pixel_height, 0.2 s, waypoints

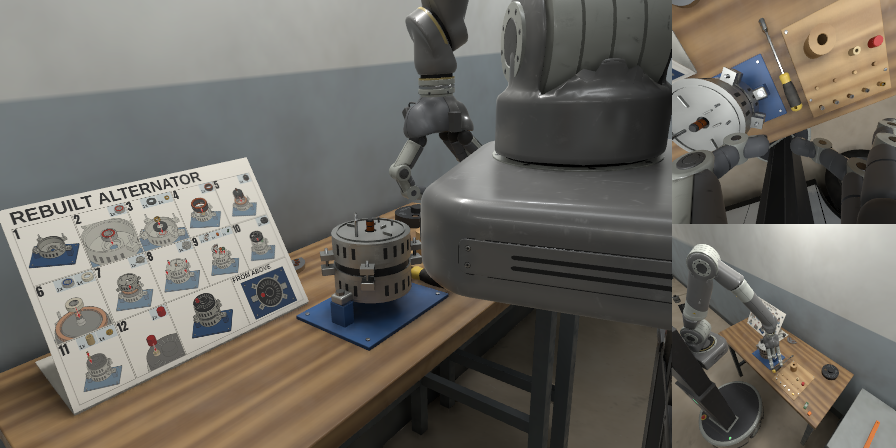R 163 250 875, 0 100 -1, 94 0 34, 25, tips 0 -30 157, 30 121 160, 0 18 160, -30 124 157. Base. Camera 433, -2 31 95, 100 7 0

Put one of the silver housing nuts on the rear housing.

R445197177500533500494t500507500i500504496m500500500r500500500
